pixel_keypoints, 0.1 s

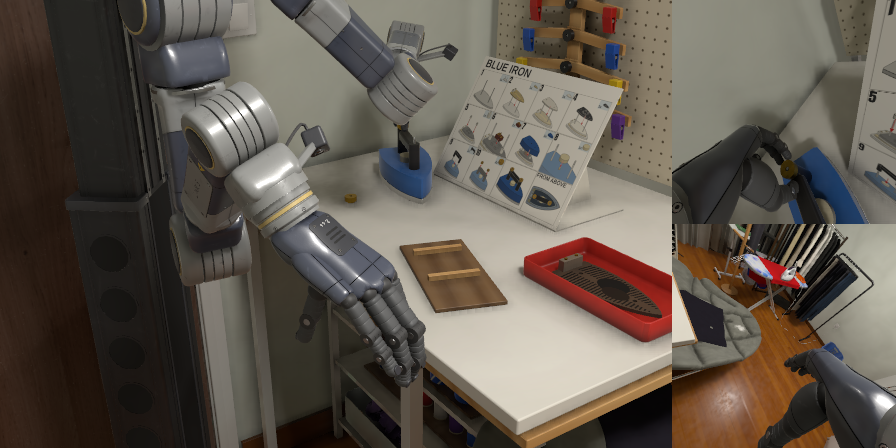R 21 116 727, 4 91 41, 87 16 -46, 96, tips 15 -12 123, 21 106 124, 4 106 125, -13 107 122, -28 104 102. L 149 -230 1720, 4 91 40, 13 39 -91, 30, tips 15 -24 124, 24 -69 125, 6 -69 125, -10 -41 66, -22 -39 59. Base. Camera 1441, -4 -91 -41

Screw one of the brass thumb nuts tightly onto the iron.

R516510500 L565269500571350503560344497t500500500i500501500m500500500r500500500l500500501 B500500500
